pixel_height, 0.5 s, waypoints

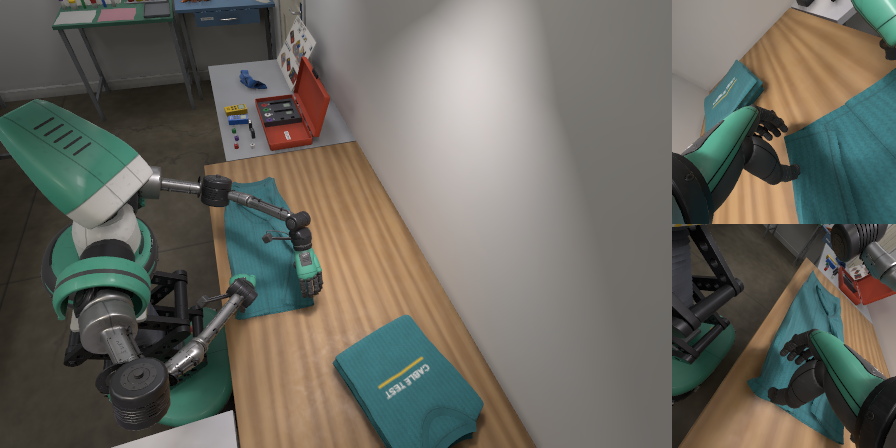R -259 1036 604, -1 100 -1, -30 0 95, 55, tips 15 12 125, 21 82 125, 4 82 125, -12 82 122, -28 85 109. L -66 1036 664, 0 100 1, -30 -1 95, 56, tips 15 -12 125, 21 -82 125, 4 -82 125, -13 -83 121, -27 -84 109. Base. Camera 1100, 3 74 67, 100 -4 0

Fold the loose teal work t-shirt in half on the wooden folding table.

R242305021501500500501t500500500i500500500m500500500r500500500l500500500 L302291020499500499499t500500500i500500500m500500500r500500500 B500500500
